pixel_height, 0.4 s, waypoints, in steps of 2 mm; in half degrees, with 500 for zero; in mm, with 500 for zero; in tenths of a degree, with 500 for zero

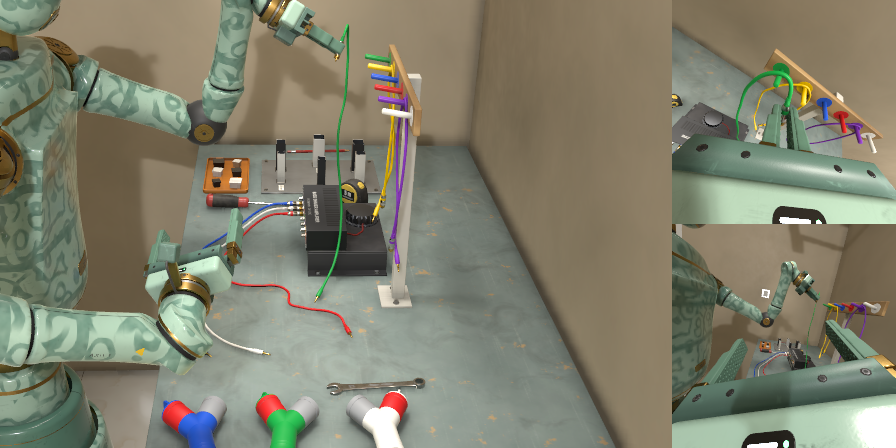R -178 624 1159, 2 -26 97, 91 -39 -12, 110. L 17 498 1672, 86 51 0, 22 -36 -91, 10. Base. Camera 1759, 2 46 89, 100 -3 0

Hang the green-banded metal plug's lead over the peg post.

R198228568 L372046632507501502490 B500500500
